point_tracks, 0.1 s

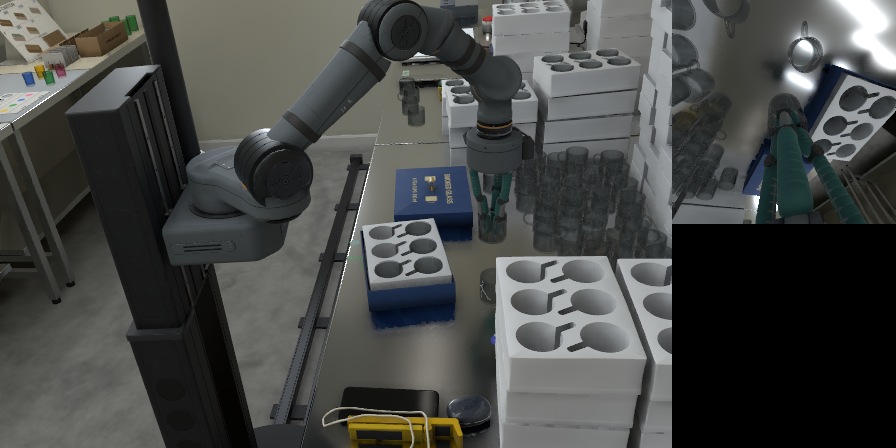R 310 4 1291, 10 86 50, -47 49 -74, 18. Base. Camera 796, -11 -86 -50
0: (492.5, 170.5, 1.231)
1: (494.3, 220.3, 1.305)
2: (488.6, 229.8, 1.277)
base: (0.000, 0.000, 0.000)

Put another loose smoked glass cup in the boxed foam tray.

0: (473.2, 171.9, 1.235)
1: (477.6, 221.0, 1.310)
2: (467.6, 230.9, 1.282)
